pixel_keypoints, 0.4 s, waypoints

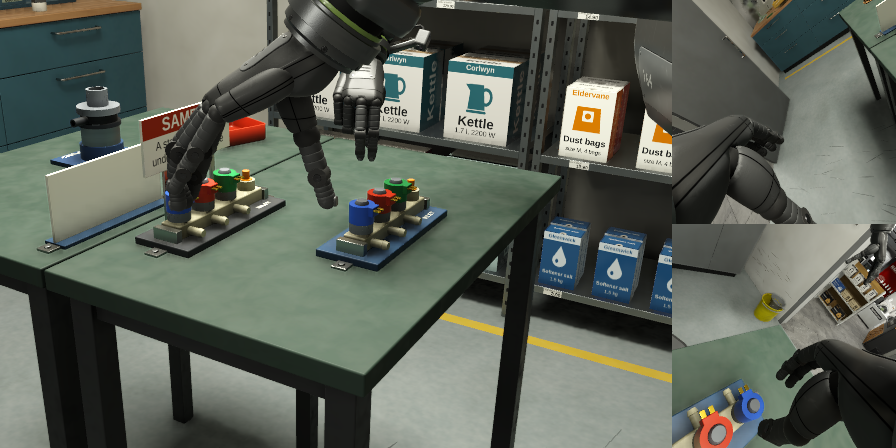R 43 -105 1052, -3 93 38, -12 37 -92, 43, tips 12 12 105, 20 67 105, 5 68 105, -8 34 55, -18 32 50. L -56 -23 553, -2 93 37, 100 5 -7, 81, tips 13 10 103, 18 -89 104, 3 -90 105, -11 -90 102, -24 -88 86. Base. Camera 447, 2 -93 -37

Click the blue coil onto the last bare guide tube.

R538224505536348507533367503t500499500i500500500m500500500r500500500l500500501 L417193500 B500500500
